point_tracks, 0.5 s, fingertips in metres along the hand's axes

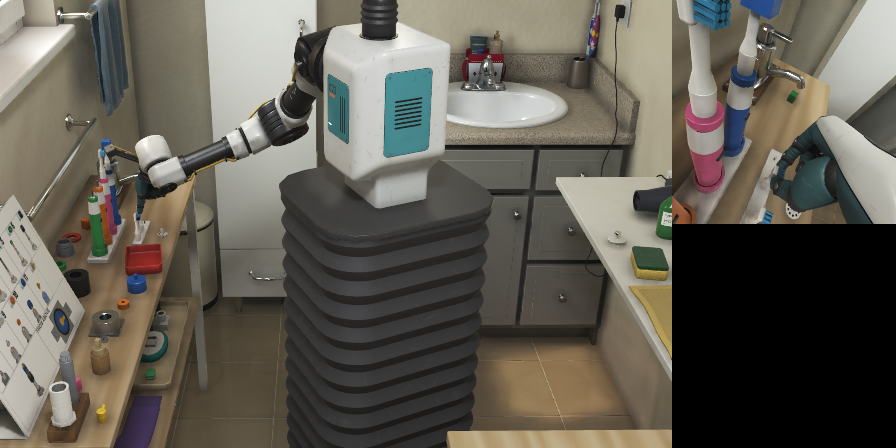R -491 -44 2253, -26 87 42, -1 -44 90, 0, tips 15 36 124, 16 57 125, 6 44 71, -10 40 63, -21 39 56. Base. Camera 1040, 0 -90 -44
0: (148.6, 162.9, 2.203)
1: (139.4, 207.3, 2.244)
2: (140.9, 204.0, 2.262)
3 thumb: (0.015, 0.036, 0.124)
4 index: (0.016, 0.057, 0.125)
5 middle: (0.006, 0.044, 0.071)
6 ring: (-0.010, 0.040, 0.063)
7 little: (-0.021, 0.039, 0.056)
base: (0.000, 0.000, 0.000)

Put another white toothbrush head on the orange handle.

0: (134.5, 133.7, 2.140)
1: (125.5, 179.9, 2.182)
2: (127.0, 176.6, 2.200)
3 thumb: (0.017, 0.049, 0.120)
4 index: (0.018, 0.044, 0.120)
5 middle: (0.006, 0.044, 0.066)
6 ring: (-0.010, 0.040, 0.058)
7 little: (-0.021, 0.040, 0.052)
